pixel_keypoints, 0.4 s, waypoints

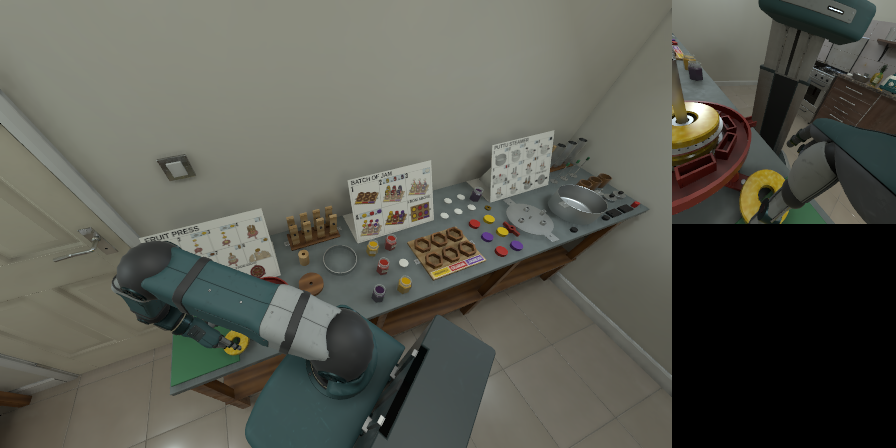R -350 359 818, 27 39 88, 73 51 -46, 72, tips 15 -12 123, 15 106 123, 6 44 74. Base. Head -53 49. Camera 952, 0 -66 -75

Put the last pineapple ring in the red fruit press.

R373671557390657548405685551t500500500i500500501m500500500 B500500500 E500500
